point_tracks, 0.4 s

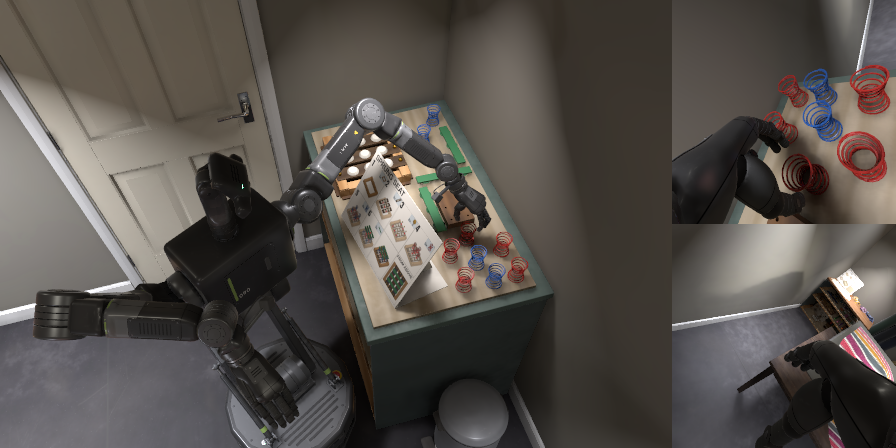R -127 356 1187, 8 61 79, 68 54 -49, 96, tips 15 -12 123, 21 106 124, 4 106 125, -13 107 122, -28 104 102. L 435 -5 1853, 8 61 79, -86 -36 37, 61, tips 15 -9 124, 23 -84 126, 6 -85 126, -10 -40 66, -22 -40 59. Base. Camera 1607, -8 -61 -79
0: (263.9, 370.0, 1.093)
1: (257.0, 374.6, 1.216)
2: (291.9, 412.9, 1.159)
3: (0.015, -0.012, 0.123)
4: (0.021, 0.106, 0.124)
5: (0.004, 0.106, 0.125)
6: (-0.013, 0.107, 0.122)
7: (-0.028, 0.104, 0.102)
10: (472.3, 197.5, 1.759)
11: (456.5, 216.9, 1.868)
12: (480.0, 225.9, 1.838)
13: (0.015, -0.009, 0.124)
14: (0.023, -0.084, 0.126)
15: (0.006, -0.085, 0.126)
16: (-0.010, -0.040, 0.066)
17: (-0.022, -0.040, 0.059)
base: (0.000, 0.000, 0.000)

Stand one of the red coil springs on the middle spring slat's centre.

0: (264.0, 369.9, 1.093)
1: (257.1, 374.5, 1.216)
2: (292.0, 412.9, 1.159)
10: (471.8, 199.9, 1.768)
11: (456.2, 218.8, 1.877)
12: (479.5, 228.1, 1.847)
13: (0.015, -0.008, 0.124)
17: (-0.021, -0.039, 0.059)
